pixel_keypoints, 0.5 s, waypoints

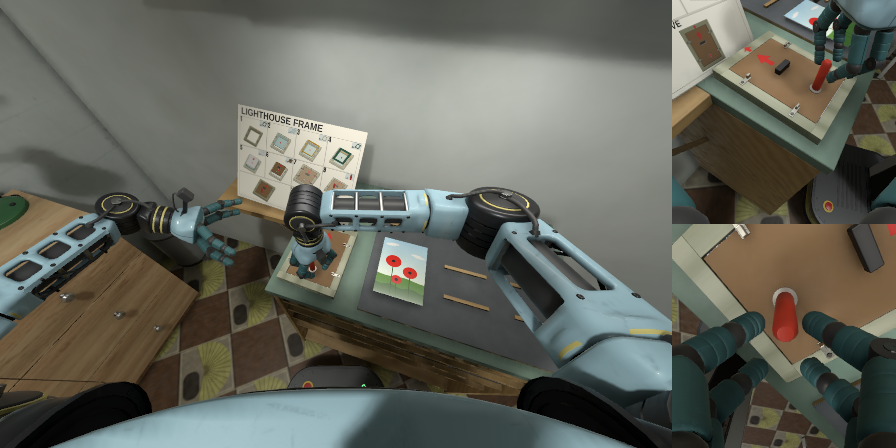R -56 105 576, 0 60 80, 81 -46 35, 23, tips 19 -20 131, 19 20 131, -19 20 131, -19 -19 131. L -239 15 550, 89 16 43, 22 68 -70, 112, tips 19 88 117, 19 -88 117, -19 -88 118, -19 87 118. Base. Camera 602, 0 -60 -80

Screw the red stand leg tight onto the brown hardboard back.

R477510527482557518478540526t500500500i500500500m500500500r500500500 L345496500400538500405482500t500500500i500500500m500499499r500501499 B500500500
